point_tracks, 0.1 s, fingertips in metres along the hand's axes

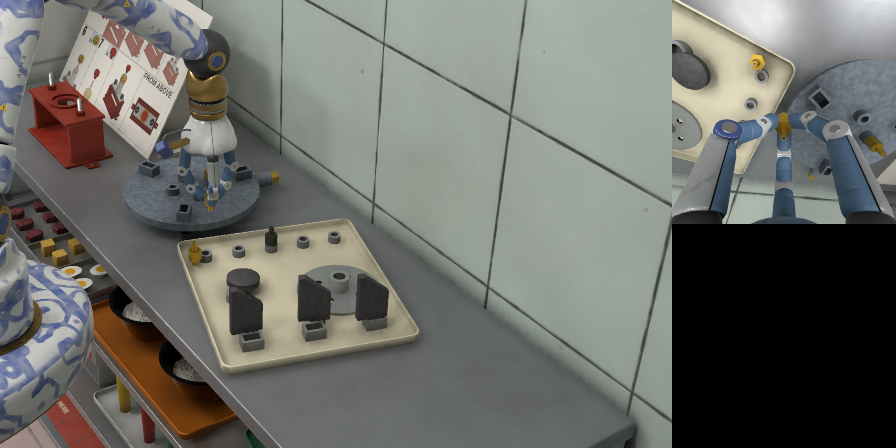R -207 -49 1851, -3 85 53, -25 -52 82, 12, tips 0 -15 145, 13 7 146, -12 7 146. Base. Camera 1040, 4 -85 -53
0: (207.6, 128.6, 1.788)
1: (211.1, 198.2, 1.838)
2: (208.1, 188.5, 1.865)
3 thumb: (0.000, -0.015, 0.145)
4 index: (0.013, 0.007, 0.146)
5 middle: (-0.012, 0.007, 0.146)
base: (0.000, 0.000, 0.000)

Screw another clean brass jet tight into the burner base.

0: (198.0, 114.1, 1.802)
1: (203.5, 181.3, 1.860)
2: (196.8, 176.4, 1.873)
3 thumb: (0.000, 0.004, 0.135)
4 index: (-0.013, -0.007, 0.127)
5 middle: (0.013, -0.008, 0.128)
